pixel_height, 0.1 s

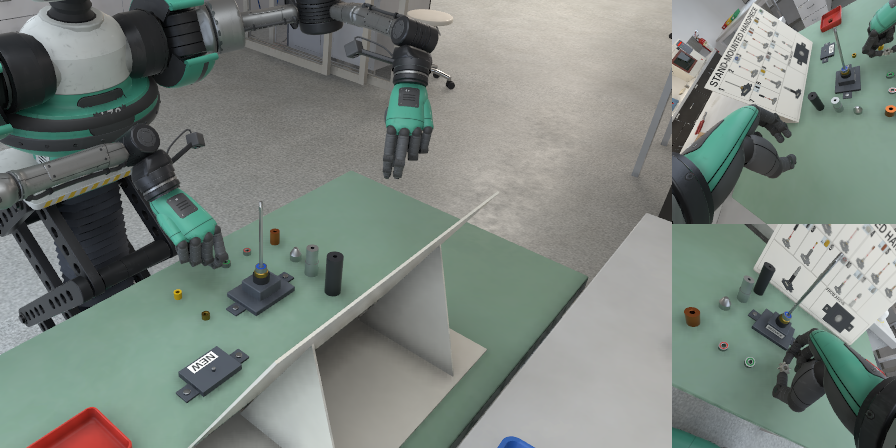R -181 624 808, 7 100 3, 78 -3 -62, 6, tips 18 32 106, 18 61 108, 6 44 64, -10 41 57, -21 41 51. L 128 481 927, 0 100 -1, 8 1 100, 27, tips 15 -26 124, 24 -68 126, 7 -67 125, -10 -40 66, -22 -39 60. Base. Camera 656, 3 55 84, 100 -6 0

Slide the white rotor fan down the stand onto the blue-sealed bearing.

R206239083500492500494t500502498i501495498m500501499r500500500l500501499 L392164175500500500501t500500500i500500500m500500500r500500500l500500500 B500500500
